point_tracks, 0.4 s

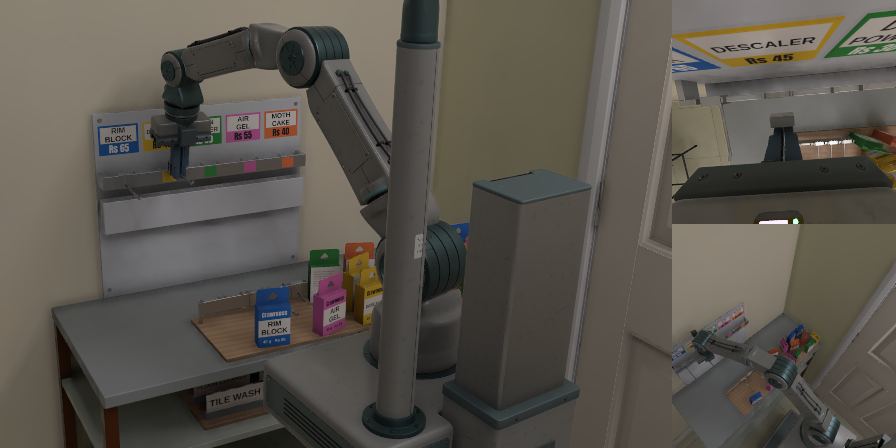R -321 -107 1785, -13 87 48, 87 -14 48, 3. Base. Camera 818, 3 -94 -34
0: (180.4, 116.4, 1.727)
1: (172.6, 171.4, 1.779)
2: (183.2, 170.2, 1.790)
base: (0.000, 0.000, 0.000)

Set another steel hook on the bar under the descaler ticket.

0: (172.8, 108.5, 1.743)
1: (166.0, 163.1, 1.797)
2: (175.3, 162.1, 1.806)
